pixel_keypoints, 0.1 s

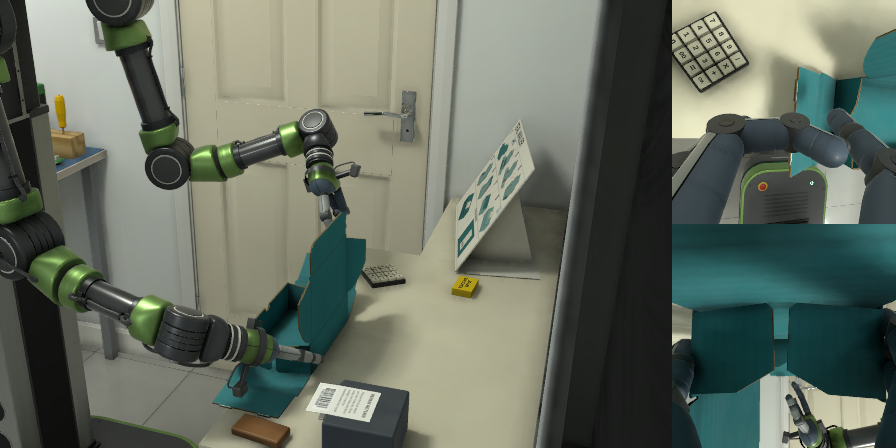R -105 236 1380, 33 25 91, -93 -7 36, 126, tips 0 -77 144, 12 74 145, -12 73 144. L 11 16 1621, 33 94 5, -32 16 -93, 31, tips 0 44 149, 12 22 97, -12 -31 147. Base. Camera 1563, 1 -92 -39

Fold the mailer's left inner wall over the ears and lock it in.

R414683502476701504408686500t500529508i500457505m500485504 L486431500501512504507508496t500487498i500500499m500500500 B500500500
